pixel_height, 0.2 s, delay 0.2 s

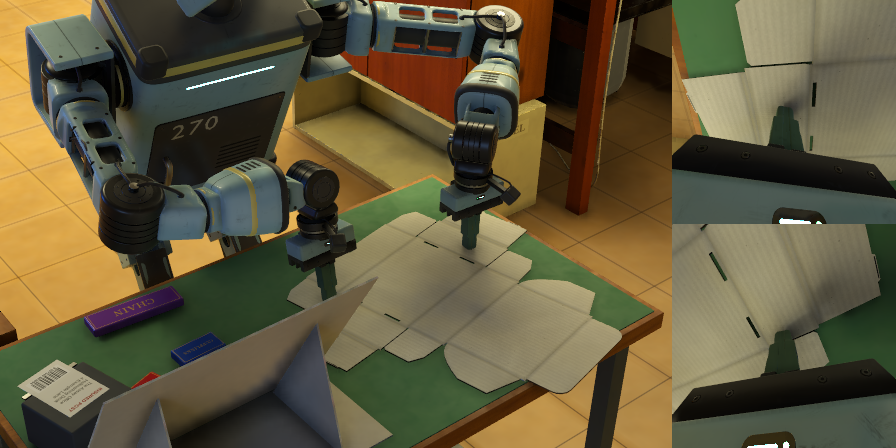R -16 1129 1551, 13 98 -13, -80 2 -60, 0. L 243 1130 1720, 1 100 0, -84 1 -54, 0. Base. Camera 1145, 0 54 84, 100 0 0

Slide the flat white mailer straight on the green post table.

R302294013501513502500 L460246011500506501501 B500500500
